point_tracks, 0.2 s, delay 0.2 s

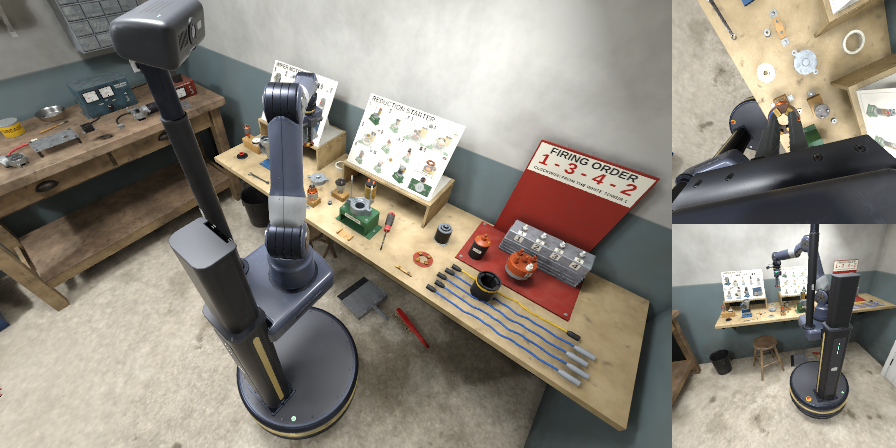R -112 -337 1219, -4 64 76, 77 -47 44, 15. Base. Camera 1771, 0 -69 -73
0: (305.9, 110.4, 1.128)
1: (303.3, 139.8, 1.212)
2: (310.3, 136.8, 1.227)
base: (0.000, 0.000, 0.000)

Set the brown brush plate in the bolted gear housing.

0: (305.6, 110.4, 1.128)
1: (302.7, 139.9, 1.212)
2: (310.4, 136.6, 1.228)
base: (-0.004, 0.120, 0.007)
